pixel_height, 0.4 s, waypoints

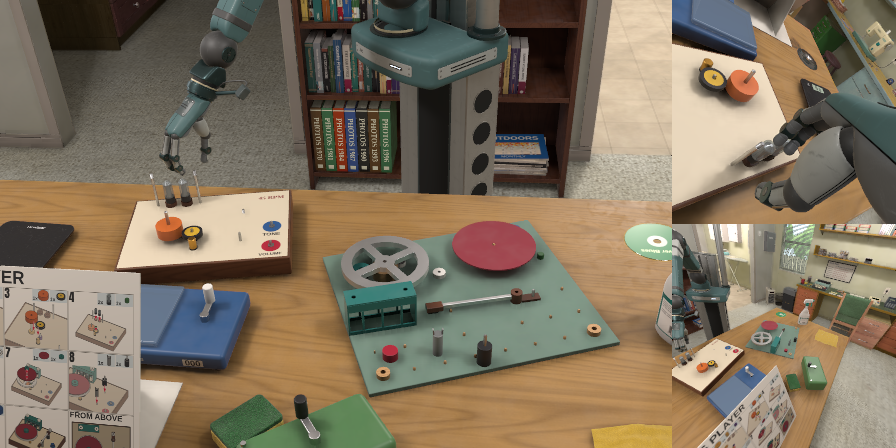R -352 793 1397, 0 100 0, -77 0 -64, 44, tips 15 17 124, 24 76 126, 6 76 126. Base. Camera 924, -4 57 82, 100 6 0

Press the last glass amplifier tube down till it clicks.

R192167117500501500501t500500500i500500500m500500500
